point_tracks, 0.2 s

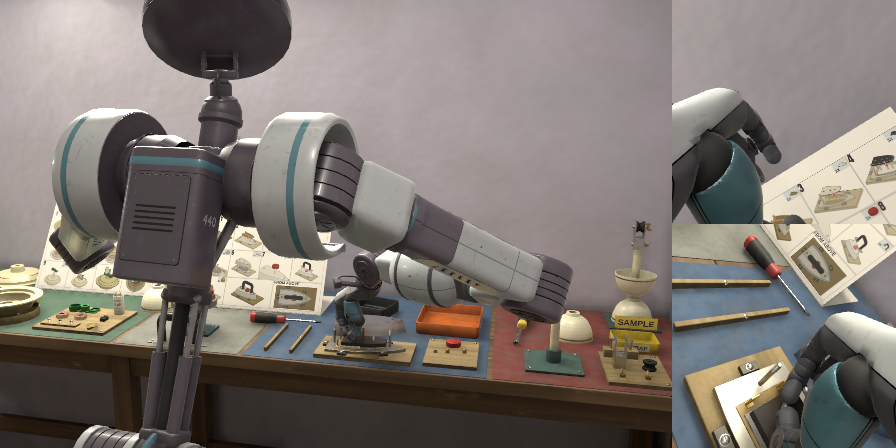R 36 291 1809, 2 98 19, -37 -17 91, 0, tips 23 45 134, 27 70 135, 9 54 92. L -215 -75 2068, 8 84 53, -24 53 -81, 39, tips 22 -17 145, 22 -99 147, 9 -54 92. Base. Camera 677, 0 -98 -20
0: (348.1, 291.6, 1.787)
1: (350.5, 338.0, 1.800)
2: (347.4, 335.5, 1.818)
3: (0.023, 0.045, 0.134)
4: (0.027, 0.070, 0.135)
5: (0.009, 0.054, 0.092)
10: (255.6, 160.8, 2.005)
11: (258.2, 202.4, 2.044)
12: (264.6, 192.3, 2.092)
13: (0.022, -0.017, 0.145)
14: (0.022, -0.099, 0.147)
15: (0.009, -0.054, 0.092)
base: (0.000, 0.000, 0.000)

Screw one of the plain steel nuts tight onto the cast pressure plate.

0: (348.9, 291.6, 1.788)
1: (351.3, 337.9, 1.802)
2: (346.8, 335.7, 1.818)
3: (0.024, 0.047, 0.133)
4: (0.028, 0.068, 0.135)
5: (0.009, 0.055, 0.093)
10: (255.6, 160.7, 2.005)
11: (258.2, 202.4, 2.044)
12: (264.6, 192.2, 2.092)
13: (0.022, -0.018, 0.146)
14: (0.022, -0.098, 0.147)
